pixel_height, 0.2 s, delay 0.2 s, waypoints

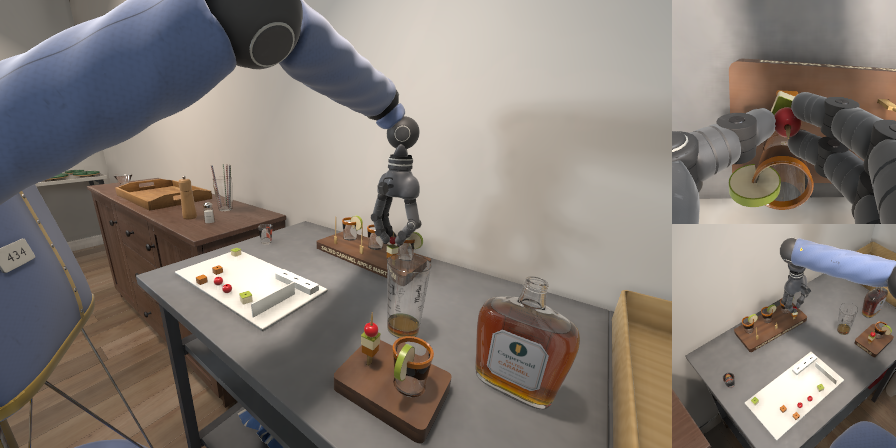R 158 290 764, -1 100 0, -72 -1 70, 10, tips 0 -18 176, 15 15 178, -15 14 178. Base. Camera 401, 0 32 95, 100 -1 0

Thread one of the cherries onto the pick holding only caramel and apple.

R393238104502500499504t500498500i500502500m500502501
